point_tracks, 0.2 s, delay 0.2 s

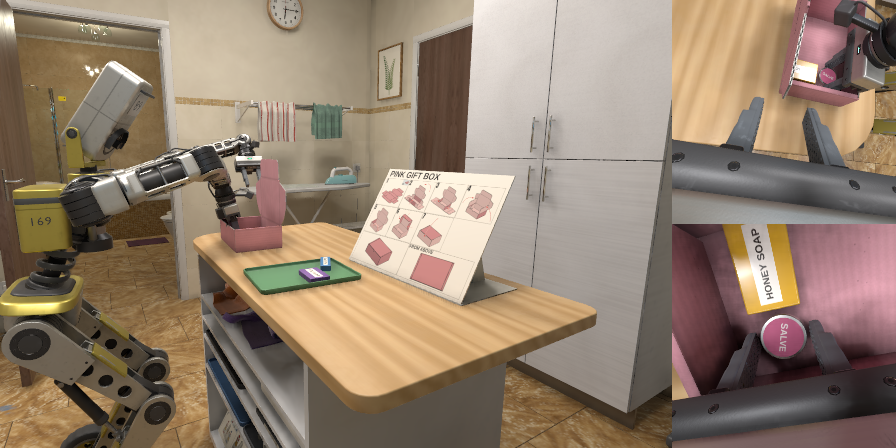R -357 42 1436, 20 94 28, 45 16 -88, 53. L -326 -161 1584, 30 85 -43, -89 9 -45, 43. Base. Camera 319, 0 -98 -18
0: (226.5, 203.0, 1.403)
1: (233.6, 232.9, 1.468)
2: (238.2, 236.7, 1.404)
10: (247.0, 158.8, 1.636)
11: (245.2, 182.7, 1.570)
12: (260.8, 182.1, 1.598)
base: (0.000, 0.000, 0.000)

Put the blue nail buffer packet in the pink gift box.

0: (226.1, 188.1, 1.392)
1: (233.2, 218.8, 1.457)
2: (237.9, 222.0, 1.393)
